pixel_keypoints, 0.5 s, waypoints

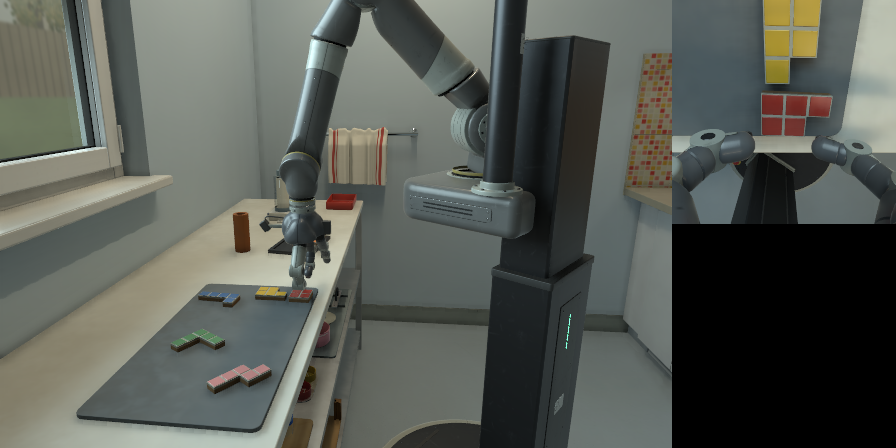R -74 137 1135, 1 96 28, 17 -27 95, 49, tips 0 -37 159, 30 125 157, 0 35 161, -30 125 157. Camera 479, -1 -97 -26

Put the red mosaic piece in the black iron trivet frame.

R468530507466610504472590510t500500500m500500500r500500500
